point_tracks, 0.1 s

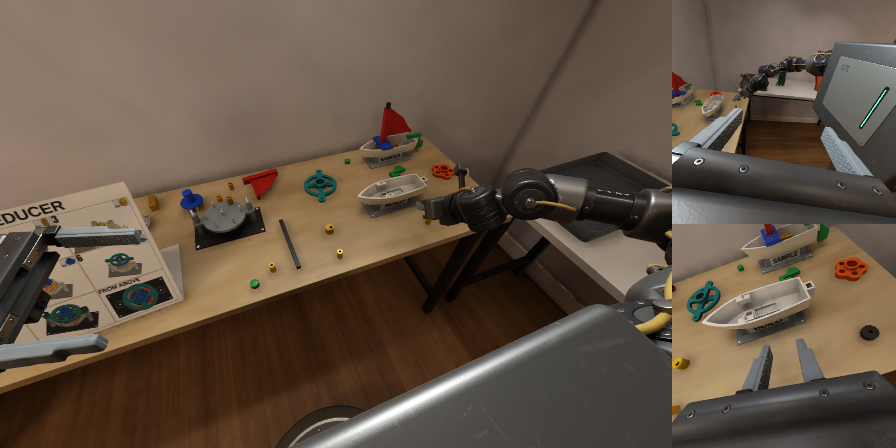R 251 -53 734, -18 -11 98, 97 -18 16, 34. L -236 62 277, 97 -4 24, 18 77 -61, 110. Base. Camera 618, 0 -66 -75
0: (452.8, 205.6, 0.616)
1: (417.1, 205.2, 0.729)
2: (435.0, 202.0, 0.738)
10: (-42.7, 294.4, 0.249)
11: (83.7, 348.5, 0.238)
12: (126.7, 232.8, 0.317)
base: (0.000, 0.000, 0.000)

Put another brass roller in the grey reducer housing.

0: (462.0, 214.5, 0.632)
1: (426.8, 211.9, 0.746)
2: (444.6, 209.2, 0.753)
10: (-42.5, 294.2, 0.249)
11: (83.8, 348.3, 0.238)
12: (126.8, 232.7, 0.317)
